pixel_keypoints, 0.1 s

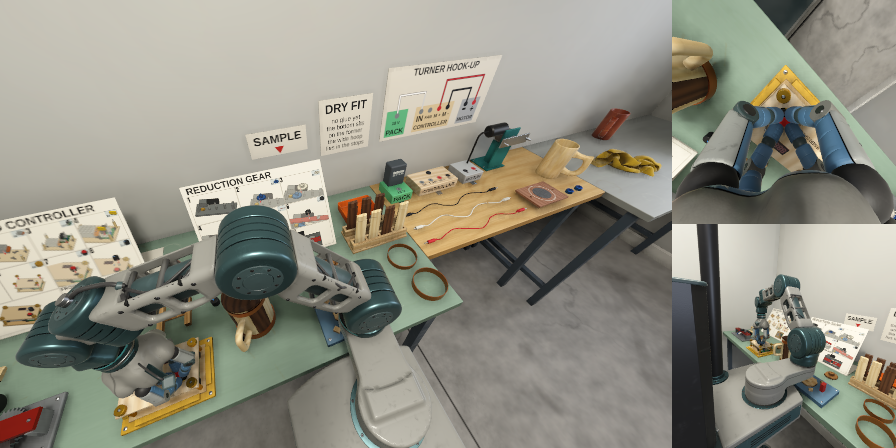R -346 323 536, 9 67 74, -93 33 -18, 10, tips 0 -14 157, 15 0 157, 0 15 157, -15 0 158. Base. Camera 698, 0 -70 -71

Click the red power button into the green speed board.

R309696508347718502336724503t501513492i486501492m504478487r516502491 B500500500
